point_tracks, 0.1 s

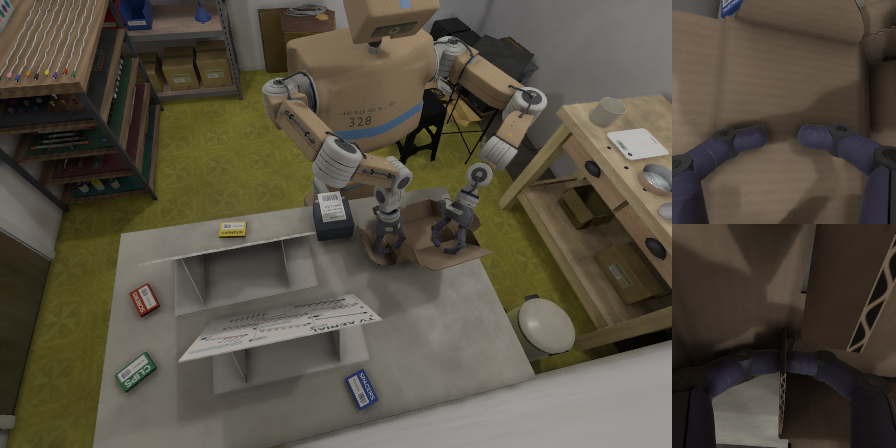R 175 91 1077, 10 77 63, 91 -33 26, 0, tips 0 -8 129, 0 6 130. L 306 77 961, -38 89 23, -37 -38 85, 21, tips 0 18 130, 0 -20 131. Base. Camera 973, 6 -52 -85
0: (388.4, 222.7, 1.001)
1: (385.8, 251.9, 1.074)
2: (391.1, 249.7, 1.079)
3: (0.000, -0.008, 0.129)
4: (0.000, 0.006, 0.130)
10: (458.7, 212.3, 0.933)
11: (435.0, 246.1, 0.979)
12: (444.1, 252.4, 0.944)
13: (0.000, 0.018, 0.130)
14: (0.000, -0.020, 0.131)
base: (0.000, 0.000, 0.000)

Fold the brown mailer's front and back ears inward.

0: (388.0, 223.2, 1.006)
1: (385.2, 252.2, 1.079)
2: (390.5, 250.0, 1.084)
3: (0.000, 0.005, 0.121)
4: (0.000, -0.017, 0.112)
10: (456.2, 201.0, 0.947)
11: (431.0, 233.0, 0.999)
12: (439.9, 239.9, 0.966)
13: (0.000, 0.019, 0.130)
14: (0.000, -0.020, 0.132)
